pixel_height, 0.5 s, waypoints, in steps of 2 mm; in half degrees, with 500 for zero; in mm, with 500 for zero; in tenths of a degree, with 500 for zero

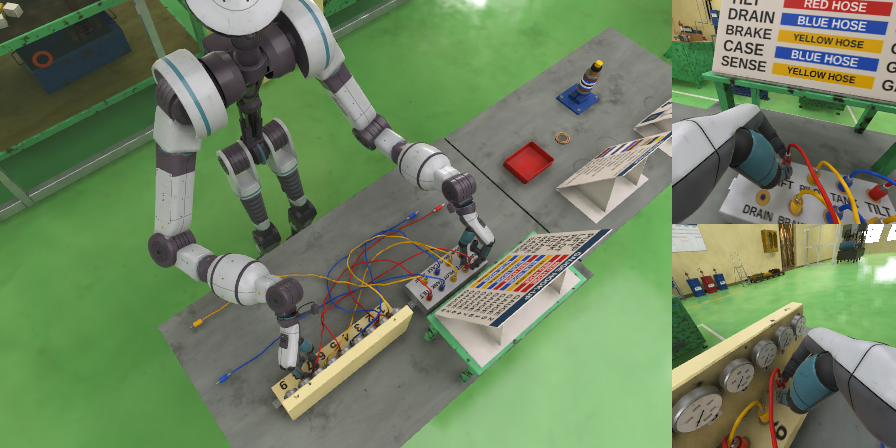R -76 1491 328, 52 81 -26, -48 3 -88, 0, tips 21 44 153, 24 75 155, 9 56 78. L 431 1486 672, -24 80 -54, -91 1 42, 0, tips 20 -45 153, 24 -75 156, 9 -56 78. Base. Camera 1580, 0 88 48, 100 0 0

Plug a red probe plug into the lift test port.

R311369041500501500499t502511497i501490497m500500500 L467262044t502488496i502512497m500500500 B499500500
